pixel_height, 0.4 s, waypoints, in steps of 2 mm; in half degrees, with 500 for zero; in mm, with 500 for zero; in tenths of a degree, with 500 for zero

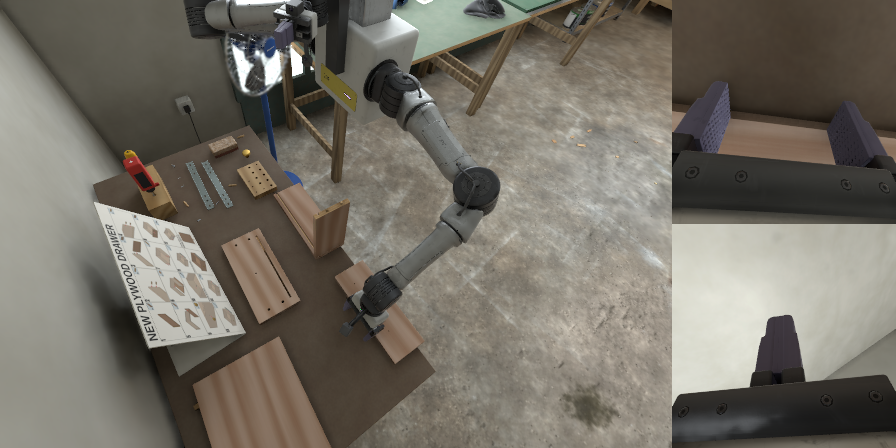R -112 394 763, -42 1 -91, 91 -1 -42, 0. L 111 886 235, -22 97 -14, -55 0 84, 90. Base. Camera 1700, 4 85 53, 100 -5 0

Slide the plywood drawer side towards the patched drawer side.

R279037653500500499501 L358321400501498500500 B500500500
